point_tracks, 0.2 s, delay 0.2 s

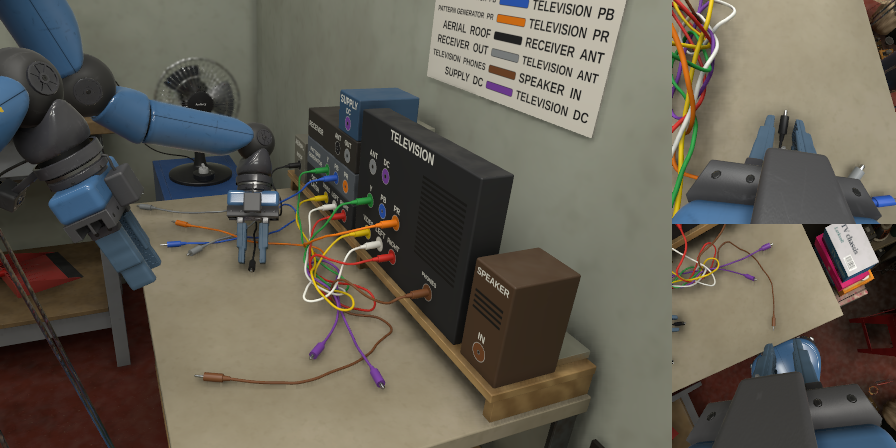R -221 50 638, 37 81 45, 12 43 -89, 27. L -156 62 1040, 0 99 -17, -100 -2 -8, 27. Base. Camera 1308, 5 -90 -43
0: (81.1, 177.7, 0.585)
1: (145.3, 257.0, 0.659)
2: (137.7, 277.4, 0.617)
10: (253.0, 193.3, 1.060)
11: (238.5, 256.1, 1.038)
12: (264.2, 256.3, 1.042)
base: (0.000, 0.000, 0.000)

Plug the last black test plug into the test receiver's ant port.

0: (80.3, 177.7, 0.584)
1: (144.6, 257.0, 0.658)
2: (137.0, 277.6, 0.616)
10: (253.1, 194.2, 1.060)
11: (246.0, 257.0, 1.040)
12: (257.0, 257.1, 1.041)
